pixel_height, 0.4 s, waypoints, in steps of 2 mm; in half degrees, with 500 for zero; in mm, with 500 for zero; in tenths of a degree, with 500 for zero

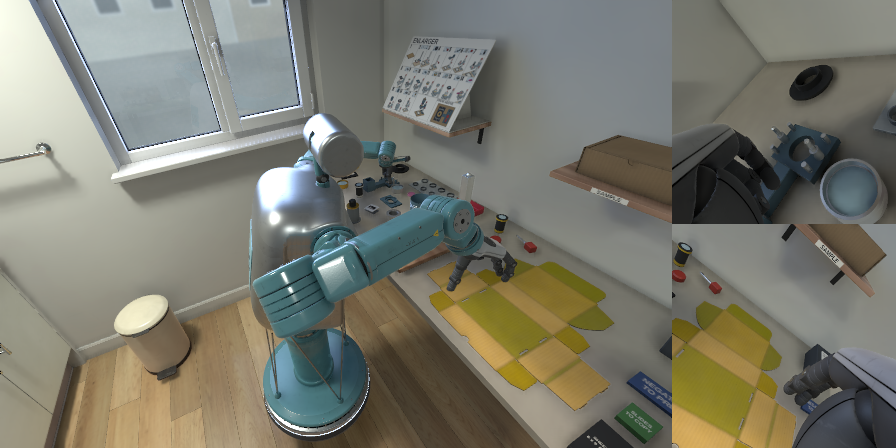R 255 499 479, 0 100 0, 97 0 24, 96, tips 15 -12 123, 21 106 124, 4 106 125. L 191 706 1358, 8 100 1, 9 0 -100, 26, tips 16 -18 107, 16 -75 107, 7 -43 75. Base. Camera 1541, -5 57 82, 100 9 0

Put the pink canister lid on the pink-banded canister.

R476279521 L410189395501540508501t500500499i500500500m500500500 B500500500
